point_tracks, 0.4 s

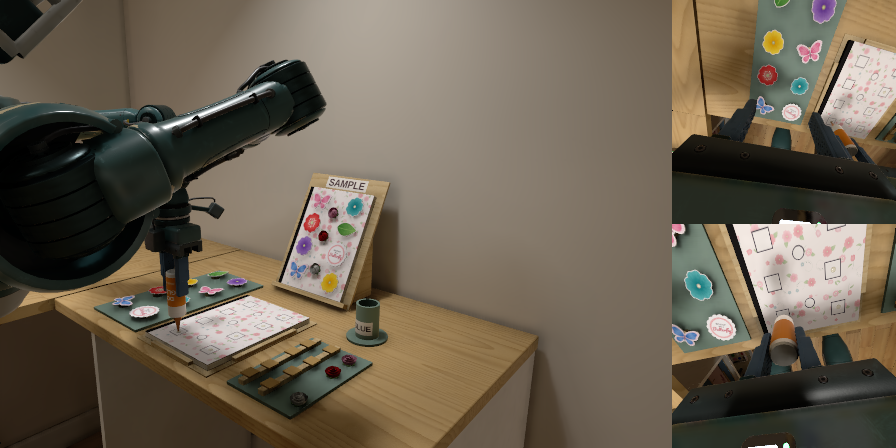R -292 114 895, -2 97 23, 78 16 -61, 30. L -367 -8 1046, -2 97 23, 77 16 -61, 72. Base. Camera 419, 2 -97 -23
0: (170.5, 221.5, 0.867)
1: (166.8, 282.3, 0.910)
2: (182.7, 288.9, 0.880)
10: (159.0, 162.7, 1.019)
11: (175.2, 222.5, 1.018)
12: (151.1, 215.9, 1.075)
base: (0.000, 0.000, 0.000)

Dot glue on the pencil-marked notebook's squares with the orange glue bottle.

0: (178.1, 214.9, 0.878)
1: (174.9, 275.5, 0.920)
2: (189.3, 281.2, 0.892)
10: (158.8, 162.6, 1.019)
11: (175.0, 222.3, 1.018)
12: (150.9, 215.8, 1.075)
